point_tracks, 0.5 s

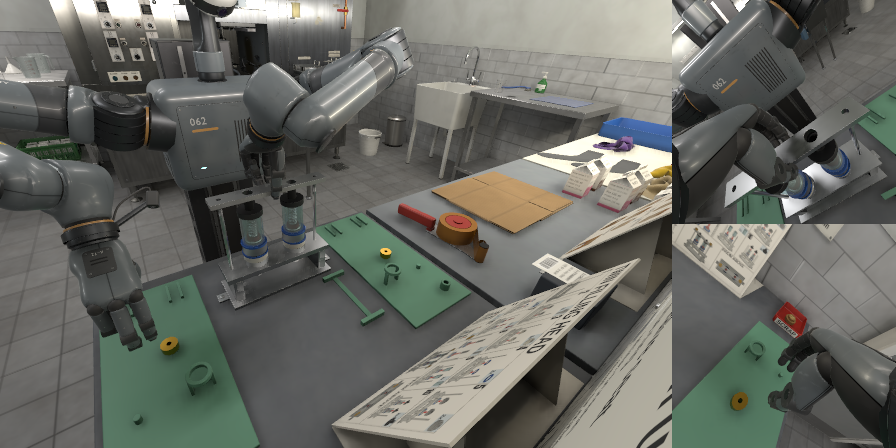R -305 154 474, -3 84 54, 56 46 -69, 42, tips 17 18 124, 26 76 125, 6 76 125, -13 40 67. L -135 -76 623, -2 83 56, 56 48 -68, 30, tips 17 -23 124, 26 -70 125, 6 -70 125, -14 -43 57. Base. Camera 527, 4 -84 -55
0: (111.7, 261.8, 0.410)
1: (137.4, 308.3, 0.495)
2: (142.2, 335.3, 0.453)
3: (0.017, 0.018, 0.124)
4: (0.026, 0.076, 0.125)
5: (0.006, 0.076, 0.125)
6: (-0.013, 0.040, 0.067)
10: (262.5, 127.3, 0.556)
11: (274.3, 190.9, 0.606)
12: (264.3, 181.3, 0.640)
13: (0.017, -0.023, 0.124)
14: (0.026, -0.070, 0.125)
15: (0.006, -0.070, 0.125)
16: (-0.014, -0.043, 0.057)
base: (0.000, 0.000, 0.000)

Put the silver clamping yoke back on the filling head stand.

0: (111.9, 261.3, 0.410)
1: (137.5, 307.9, 0.496)
2: (142.3, 334.7, 0.453)
10: (261.9, 128.0, 0.554)
11: (272.3, 190.3, 0.609)
12: (265.2, 183.4, 0.633)
13: (0.020, -0.046, 0.117)
14: (0.025, -0.057, 0.122)
15: (0.006, -0.060, 0.121)
16: (-0.013, -0.043, 0.057)
